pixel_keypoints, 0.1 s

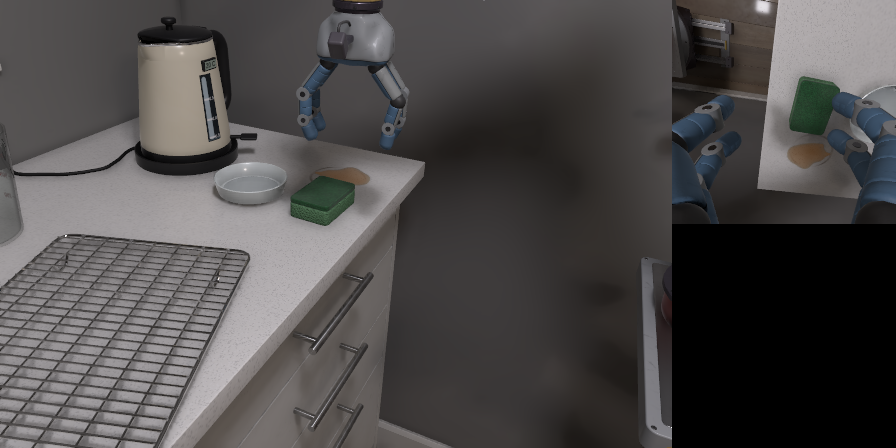R 21 -124 732, -3 87 49, -96 -16 21, 82, tips 18 -49 146, 18 49 146, -18 49 146, -18 -49 146. Camera 395, 3 -87 -49

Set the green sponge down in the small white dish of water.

R512227520541374513475356526t500500500i500500500m500500500r500500500
